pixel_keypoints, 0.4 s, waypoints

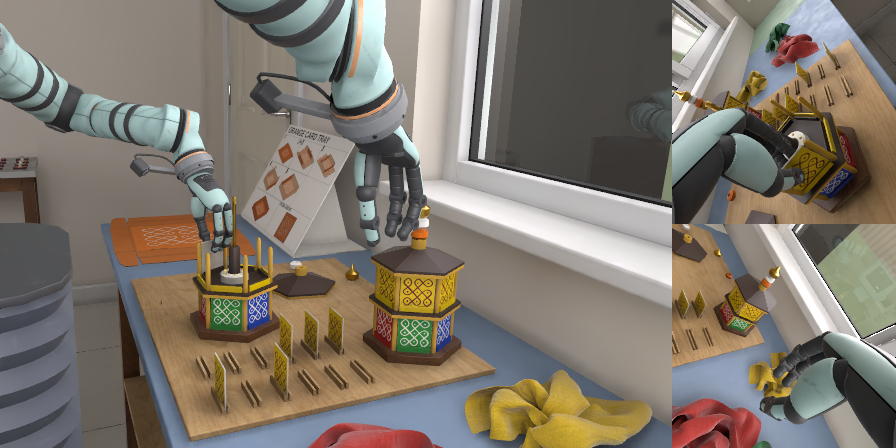R 47 6 573, -3 97 25, 64 -17 75, 23, tips 13 21 105, 18 57 105, 3 57 105. L -201 33 971, -1 96 26, -78 -17 60, 9, tips 12 -27 104, 18 -49 105, 4 -48 105. Base. Camera 415, 3 -97 -25

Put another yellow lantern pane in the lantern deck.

R555319500t500500499i500501500m500501500 L365381466359490470379496464t500506500i500492501m500490500 B500500500
